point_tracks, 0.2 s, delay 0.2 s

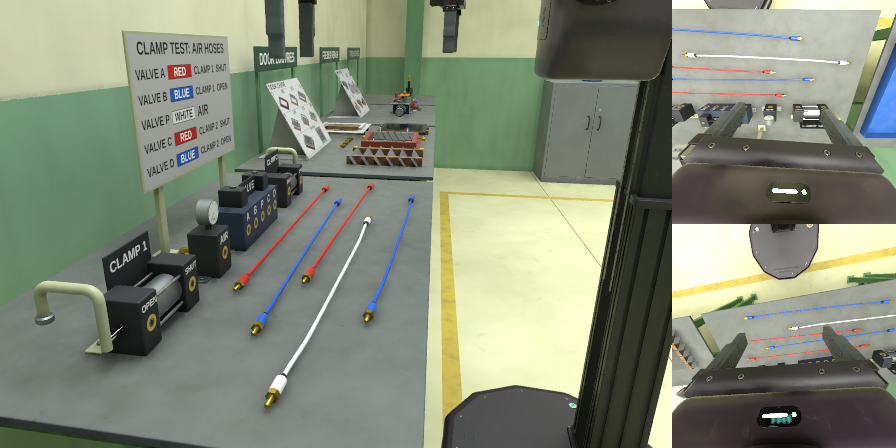R 233 -362 1043, 0 95 33, -27 31 -91, 110. L -60 -244 711, 0 95 33, -27 31 -91, 110. Base. Camera 382, 0 -95 -32
0: (453.5, -19.3, 1.004)
1: (451.2, 45.5, 1.102)
2: (447.1, 45.4, 0.983)
10: (289.2, -48.5, 0.672)
11: (274.5, 48.1, 0.652)
12: (306.8, 47.8, 0.771)
base: (0.000, 0.000, 0.000)

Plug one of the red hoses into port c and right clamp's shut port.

0: (455.0, -19.7, 1.007)
1: (452.4, 45.0, 1.105)
2: (448.6, 44.6, 0.986)
10: (292.9, -50.7, 0.675)
11: (277.9, 45.2, 0.655)
12: (309.7, 45.7, 0.773)
base: (0.018, 0.017, 0.018)
